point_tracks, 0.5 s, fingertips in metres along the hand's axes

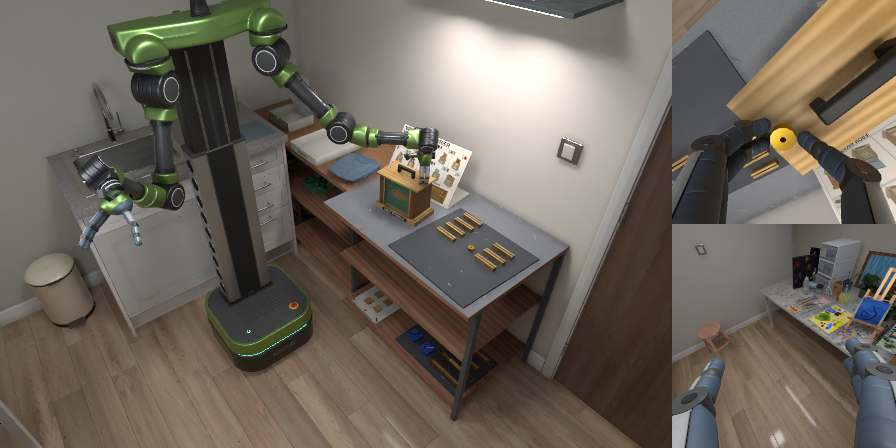R -619 50 1304, 5 93 -36, -100 5 0, 126, tips 0 -75 146, 12 74 147, -12 74 147. L 367 -190 2003, 4 78 62, 5 -62 78, 29, tips 0 23 145, 12 -22 147, -12 -23 147. Base. Camera 1331, -4 -78 -63
0: (115.4, 201.1, 1.347)
1: (136.7, 239.6, 1.304)
2: (83.8, 242.3, 1.304)
3 thumb: (0.000, -0.075, 0.146)
4 index: (0.012, 0.074, 0.147)
5 middle: (-0.012, 0.074, 0.147)
10: (423.8, 153.2, 1.929)
11: (421.1, 174.9, 2.022)
12: (422.2, 181.2, 1.984)
13 thumb: (0.000, 0.023, 0.145)
14 index: (0.012, -0.022, 0.147)
15 middle: (-0.012, -0.023, 0.147)
base: (0.000, 0.000, 0.000)

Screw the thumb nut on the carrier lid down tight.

0: (115.5, 201.0, 1.347)
1: (136.8, 239.5, 1.304)
2: (83.9, 242.2, 1.304)
10: (423.9, 153.1, 1.928)
11: (420.0, 174.5, 2.023)
12: (423.1, 181.0, 1.984)
13 thumb: (0.000, 0.024, 0.146)
